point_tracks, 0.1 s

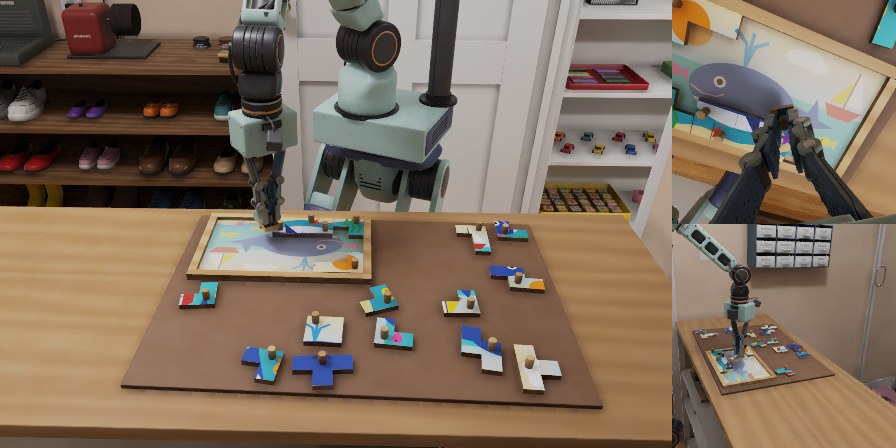R -118 -24 1028, -1 84 54, -83 29 -47, 10. Base. Camera 618, 0 -84 -54
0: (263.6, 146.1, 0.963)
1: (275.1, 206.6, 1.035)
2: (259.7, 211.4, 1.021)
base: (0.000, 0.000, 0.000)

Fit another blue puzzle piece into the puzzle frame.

0: (254.9, 139.6, 0.987)
1: (263.0, 199.0, 1.059)
2: (255.9, 203.8, 1.045)
